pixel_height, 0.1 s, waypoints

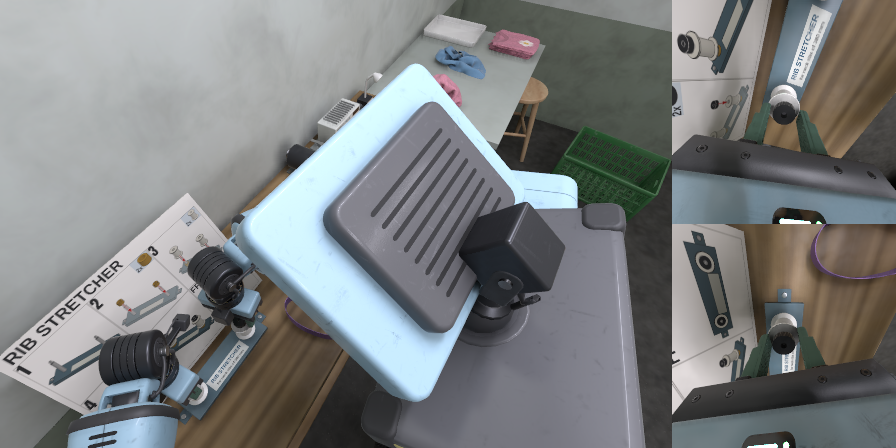R -209 738 291, -1 100 0, 96 1 -29, 38. L -293 734 149, 1 100 1, 90 -1 -44, 38. Base. Camera 827, 0 80 60, 100 0 0

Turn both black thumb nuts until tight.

R239317090501499500500 L185386093500499501500 B500500500
